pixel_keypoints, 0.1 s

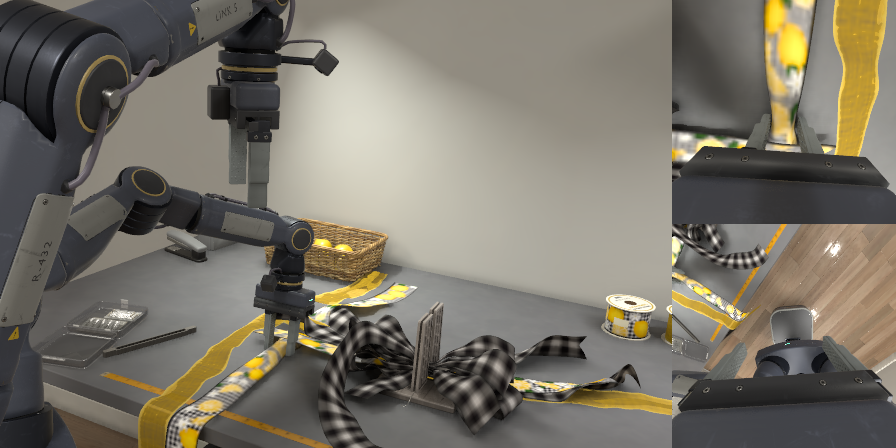R -104 -46 846, -6 96 26, 30 27 -91, 110. L -111 241 1427, -12 98 14, -90 -16 40, 38. Camera 631, 5 -96 -27

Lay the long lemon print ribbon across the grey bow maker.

R414285500402423500423460500 L450595499433679498455688500
